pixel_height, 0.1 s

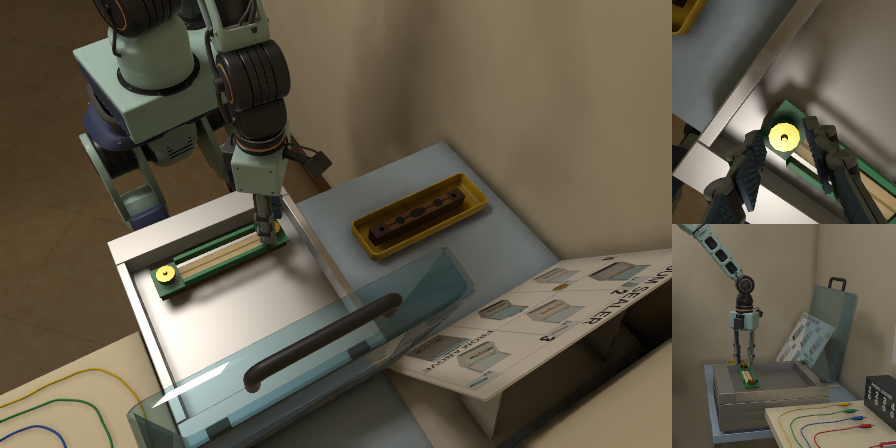R -78 638 462, 0 100 0, -11 1 -99, 38. Base. Camera 805, 3 81 58, 100 -4 0

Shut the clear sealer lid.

R269217179500499500500 B500500500
